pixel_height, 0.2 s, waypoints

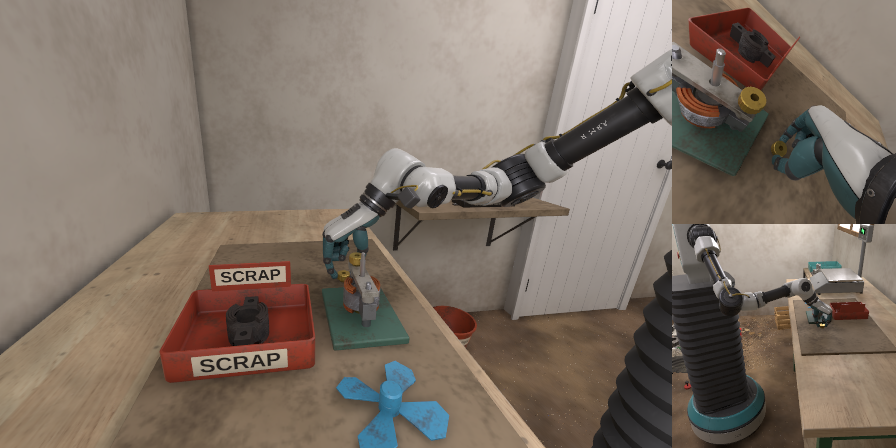R 20 276 535, 0 100 0, -99 0 -16, 11, tips 15 28 124, 15 64 125, 7 43 73, -10 40 66, -22 39 59. Base. Camera 307, 1 31 95, 100 -2 0

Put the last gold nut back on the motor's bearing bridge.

R343269036500500500489t501513497i502488496m500500497r500500498l501501497 B500500500
